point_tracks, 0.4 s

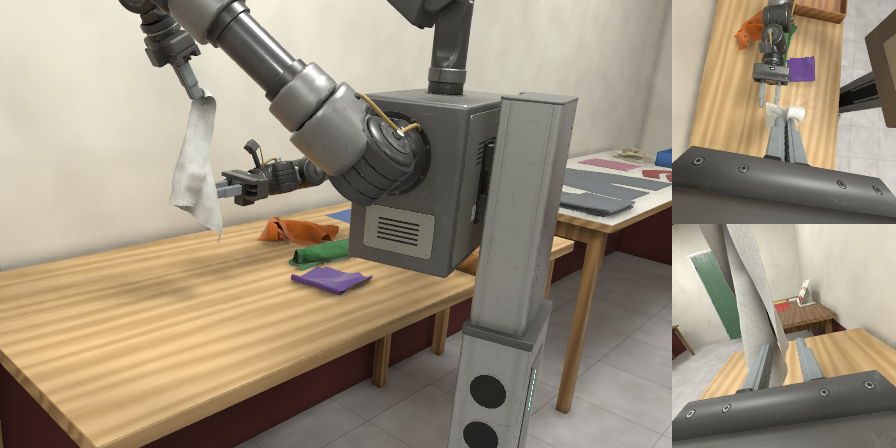R -271 -70 1325, -67 20 -71, -74 -24 63, 33. L -276 -256 1198, 31 76 57, 66 26 -71, 2. Base. Camera 1346, 7 -96 -28
0: (251.9, 182.2, 1.410)
1: (216.7, 193.3, 1.308)
2: (201.5, 188.1, 1.341)
10: (164.5, 33.5, 1.130)
11: (196.2, 91.9, 1.190)
12: (190.5, 90.7, 1.206)
base: (0.000, 0.000, 0.000)

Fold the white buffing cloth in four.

0: (250.4, 182.5, 1.406)
1: (214.8, 193.5, 1.304)
2: (199.7, 188.3, 1.338)
10: (164.6, 33.5, 1.130)
11: (196.3, 92.0, 1.190)
12: (190.5, 90.7, 1.206)
